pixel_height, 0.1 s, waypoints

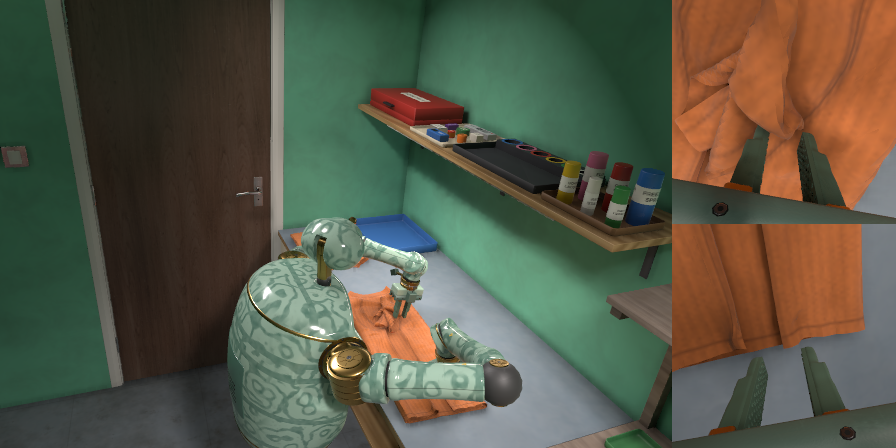R 379 1020 1123, 21 97 8, 91 -23 34, 32. L 289 1071 1566, -16 99 -6, 92 17 35, 26. Base. Camera 1107, 2 42 91, 100 -5 0

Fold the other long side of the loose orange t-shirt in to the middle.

R450389088 L399313037500500500497 B501501500
